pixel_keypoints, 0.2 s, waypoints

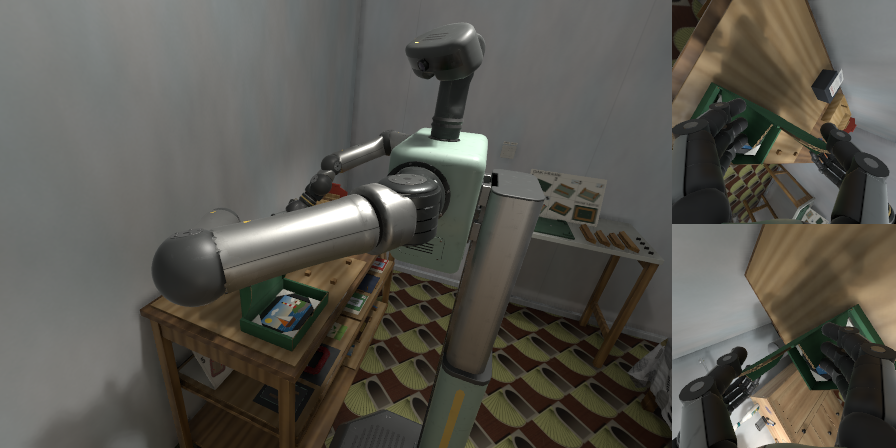R -200 44 1151, -63 77 3, 61 47 63, 86, tips 0 -53 145, 23 51 147, 0 51 146, -23 51 146. L -284 123 980, -19 39 90, -11 -92 38, 86, tips 0 53 145, 23 -51 147, 0 -50 147, -23 -52 146. Base. Camera 798, 6 -90 -43

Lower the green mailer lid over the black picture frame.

R458476491429515497451526496t500500500i500500500m500501500r500498500 L400533518407535519403587499t500501500i500500500m500500499r500502501 B500500500
